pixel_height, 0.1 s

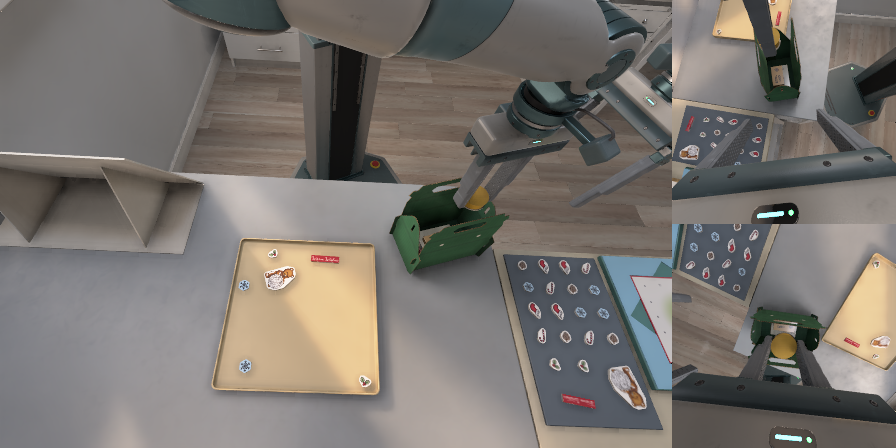R 258 434 308, 0 100 0, -96 0 -26, 45. L 420 432 362, -41 91 -11, -26 0 97, 119. Base. Camera 644, 3 87 49, 100 -4 0

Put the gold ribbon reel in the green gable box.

R466205176500500500497 L556171212500500500500 B500500500
